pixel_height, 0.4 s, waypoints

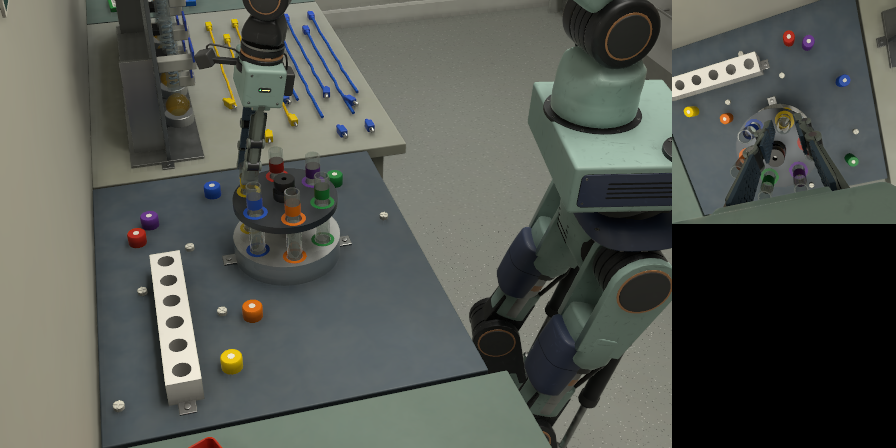R -142 691 1093, -17 98 -4, -25 0 97, 35. Camera 853, 0 59 80, 100 1 0

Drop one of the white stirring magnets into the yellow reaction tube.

R244154180500501499495
